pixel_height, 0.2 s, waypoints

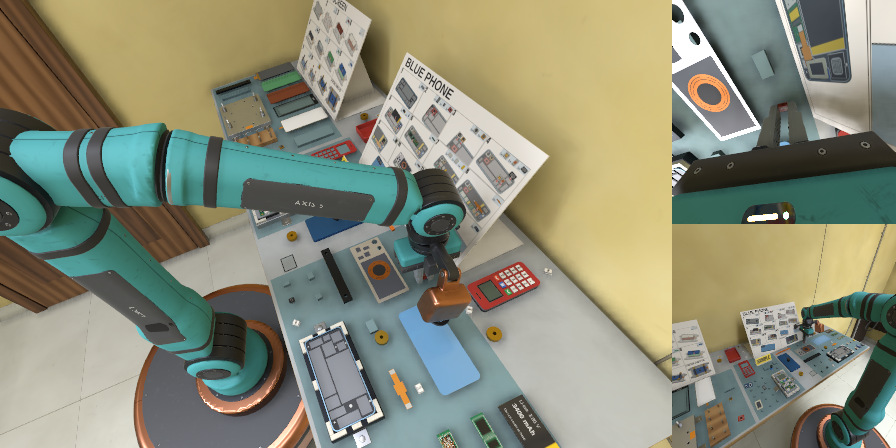R 86 630 349, 0 100 0, 97 0 23, 12. Camera 646, -12 77 62, 99 15 0

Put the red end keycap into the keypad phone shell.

R409254079500472500497
